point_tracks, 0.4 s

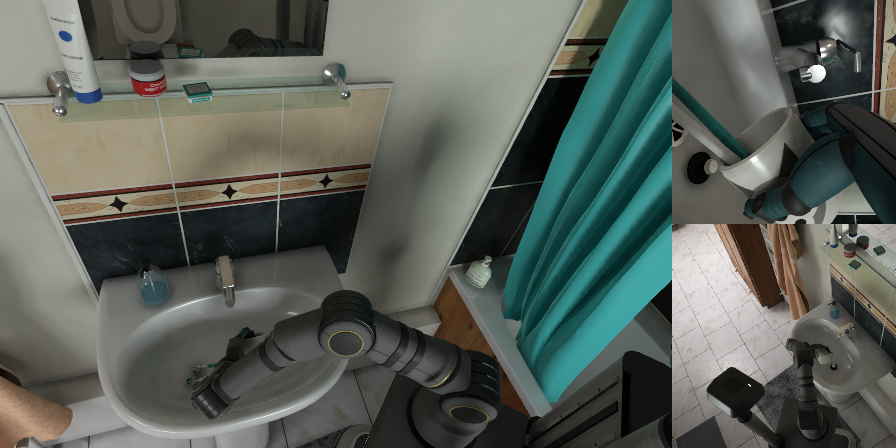R -202 310 1021, 33 39 86, -20 -86 47, 64, tips 13 1 104, 17 78 105, 3 78 105. Camera 1833, 13 -68 -72
0: (221.9, 346.3, 0.917)
1: (252.0, 371.8, 1.001)
2: (248.0, 336.2, 1.040)
3: (0.013, 0.001, 0.104)
4: (0.017, 0.078, 0.105)
5: (0.003, 0.078, 0.105)

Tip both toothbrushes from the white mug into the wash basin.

0: (224.3, 344.6, 0.917)
1: (254.9, 366.8, 1.003)
2: (251.1, 337.6, 1.036)
3: (0.014, 0.033, 0.101)
4: (0.017, 0.058, 0.105)
5: (0.003, 0.067, 0.104)
